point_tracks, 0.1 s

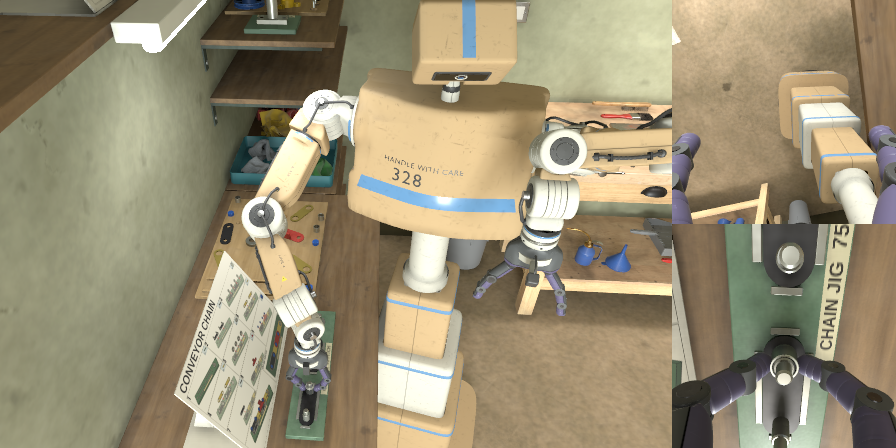R -65 401 1294, 0 78 62, 100 4 -6, 17, tips 0 -17 145, 0 17 146. L 339 141 967, 1 78 63, -96 -18 23, 126, tips 0 75 146, 0 -74 147. Base. Camera 1160, 0 -78 -63
0: (307.0, 355.0, 1.219)
1: (301.3, 384.8, 1.295)
2: (316.2, 385.7, 1.293)
3: (0.000, -0.017, 0.145)
4: (0.000, 0.017, 0.146)
10: (533.4, 251.1, 0.891)
11: (478.0, 291.2, 0.984)
12: (560.1, 308.2, 0.950)
13: (0.000, 0.075, 0.146)
14: (0.000, -0.074, 0.147)
base: (0.000, 0.000, 0.000)

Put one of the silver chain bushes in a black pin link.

0: (306.9, 355.0, 1.219)
1: (300.4, 384.7, 1.295)
2: (316.9, 385.7, 1.293)
3: (0.000, -0.020, 0.145)
4: (0.000, 0.020, 0.146)
10: (533.5, 251.1, 0.891)
11: (478.1, 291.3, 0.983)
12: (560.1, 308.2, 0.950)
